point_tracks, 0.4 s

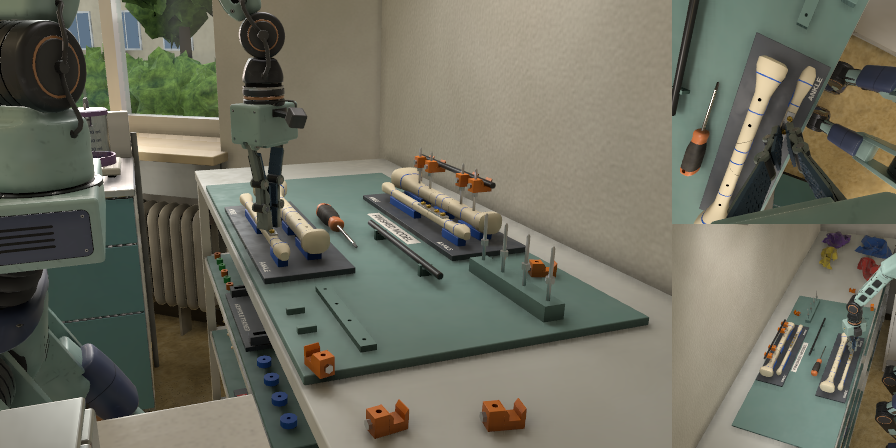R -109 -13 989, 1 96 30, -56 25 -79, 9. Base. Camera 357, 0 -96 -29
0: (264.8, 141.6, 0.954)
1: (273.5, 213.0, 1.001)
2: (262.0, 217.3, 0.978)
base: (0.000, 0.000, 0.000)

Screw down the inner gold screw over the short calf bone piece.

0: (264.7, 141.6, 0.954)
1: (275.0, 213.6, 0.997)
2: (260.5, 216.6, 0.981)
